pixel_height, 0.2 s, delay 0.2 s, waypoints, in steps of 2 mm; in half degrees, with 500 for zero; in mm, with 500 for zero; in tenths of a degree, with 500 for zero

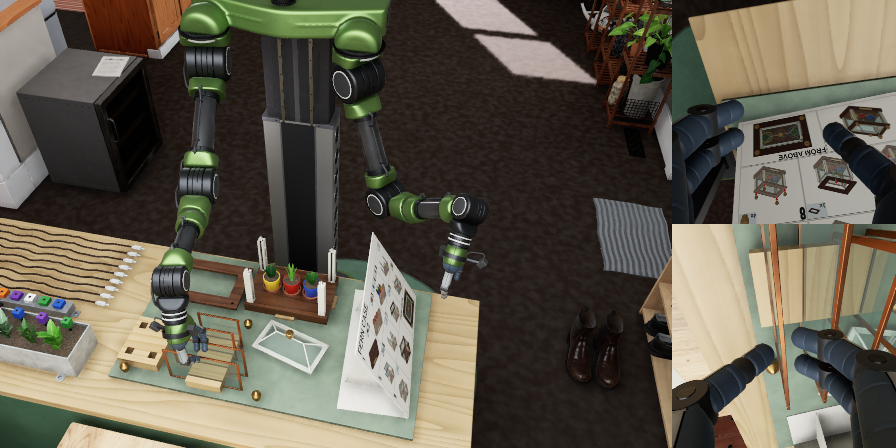R -343 1315 890, 23 97 9, 19 -14 97, 14, tips 0 -16 145, 12 14 147, -12 15 147. L 328 1262 1084, 0 100 0, -44 0 -90, 59, tips 0 39 145, 12 -38 147, -12 -38 147. Base. Camera 2301, 1 69 72, 100 -1 0

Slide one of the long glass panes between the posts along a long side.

R197353489500499500500t500501499i500499500m500501499 L448283519499499500501t500499500i500500500m500500500 B500500500
